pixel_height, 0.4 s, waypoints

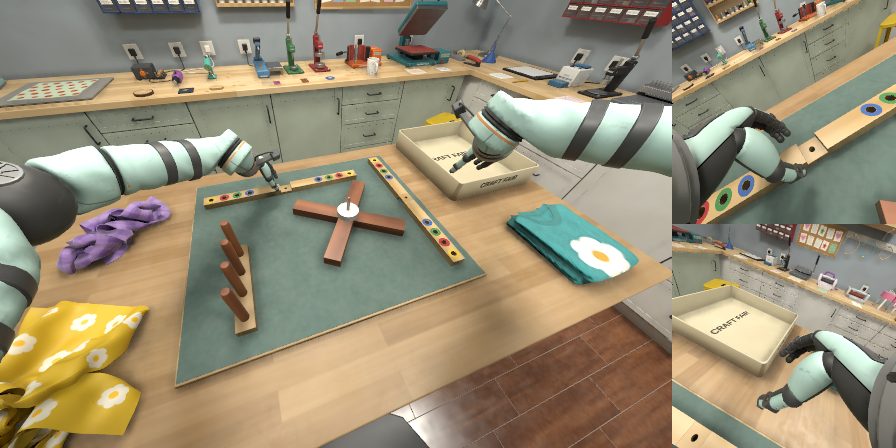R 313 291 457, -15 89 44, 94 0 33, 59, tips 13 3 105, 20 75 105, 5 76 105. L -176 404 539, 35 93 12, 33 0 -94, 43, tips 13 -11 104, 20 -67 105, 6 -67 105. Base. Head -5 37. Camera 456, 1 73 68, 100 -1 0

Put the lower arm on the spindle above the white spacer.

R466165164500500500501t500500500i500500500m500500500 L274186031501500501493t500496500i500504500m500504500 B500500500 E500499
